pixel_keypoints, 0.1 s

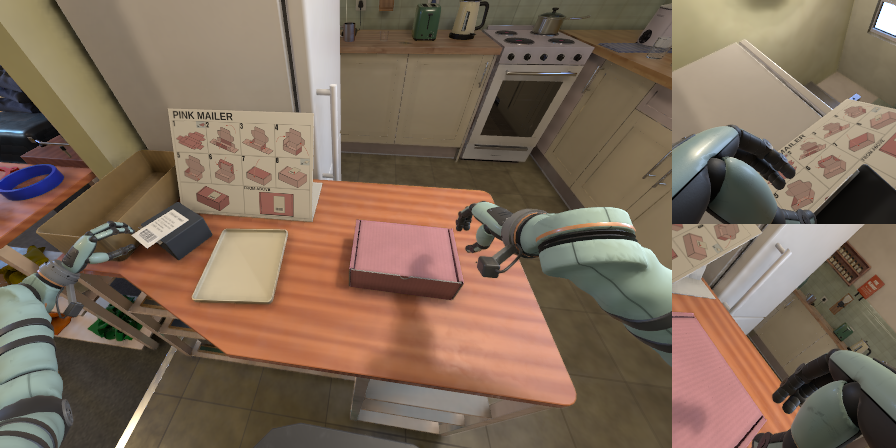R 242 24 468, 1 48 88, -9 -87 48, 30, tips 13 18 105, 17 60 105, 3 61 105. L -495 36 602, 51 -21 83, -25 89 38, 31, tips 13 -17 104, 18 -61 105, 3 -61 105. Base. Head 9 38. Camera 1347, -2 -69 -73

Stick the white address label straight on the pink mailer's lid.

R665463502633538498623498504t500500500i500500500m500501500 L223544502294537504293505499t500500500i500500500m500500500 B500500500
